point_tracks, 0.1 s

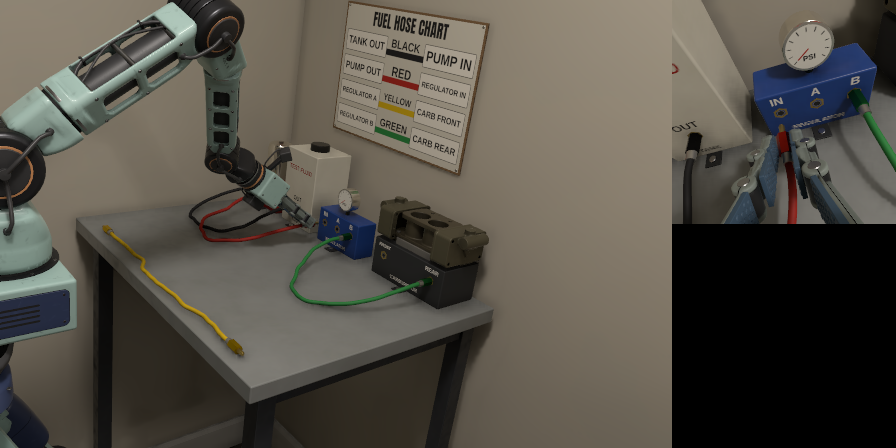R -73 -13 1512, 54 46 70, 62 35 -70, 15. Base. Camera 580, 12 -93 -34
0: (270.9, 191.3, 1.427)
1: (298.6, 214.8, 1.524)
2: (307.6, 220.0, 1.500)
base: (0.000, 0.000, 0.000)

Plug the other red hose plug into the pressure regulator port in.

0: (272.2, 191.3, 1.429)
1: (301.8, 215.8, 1.520)
2: (306.9, 218.8, 1.506)
